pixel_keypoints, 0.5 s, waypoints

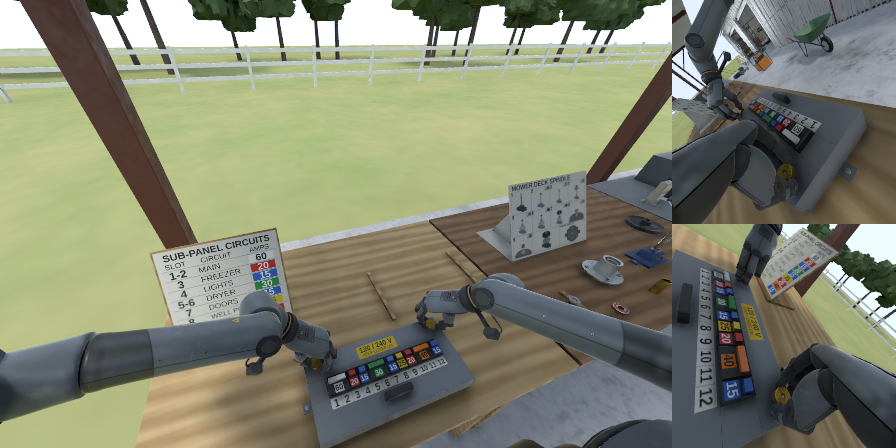R 266 279 677, 1 79 61, -88 -28 38, 17, tips 17 30 123, 25 65 124, 6 63 125, -13 41 59. L -51 342 594, 0 79 62, -100 0 0, 17, tips 17 -31 123, 25 -64 124, 6 -64 124, -13 -41 59. Base. Camera 707, 0 -79 -61

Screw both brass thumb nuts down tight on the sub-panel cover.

R603608498595653497591642501t502517494i499492498m500491496r500502498 L476670500476701510482711489t500487496i500506499m500507498r500498498
